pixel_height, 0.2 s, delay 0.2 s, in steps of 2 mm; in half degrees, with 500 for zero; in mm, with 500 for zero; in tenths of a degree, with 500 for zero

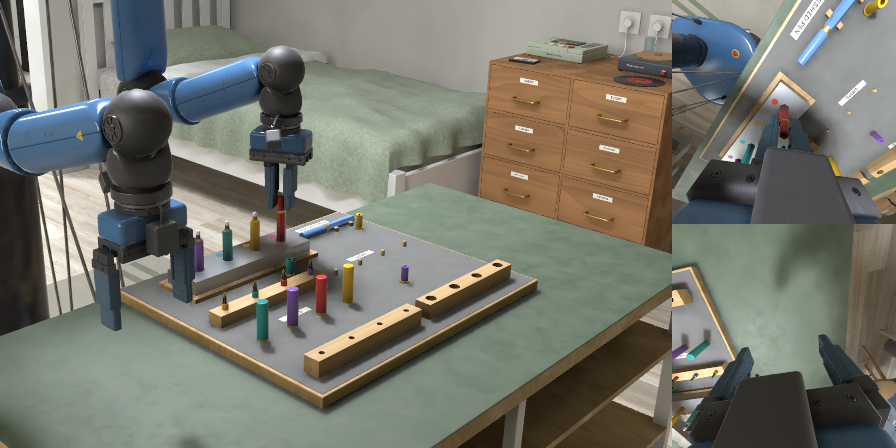R -213 498 1010, 0 100 0, -68 0 -73, 94. L -79 533 1483, 0 100 0, 97 0 -26, 19. Base. Camera 1474, 1 36 93, 100 -3 0

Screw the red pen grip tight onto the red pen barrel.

R147303488500500500500 L280200470500494500489 B500500500
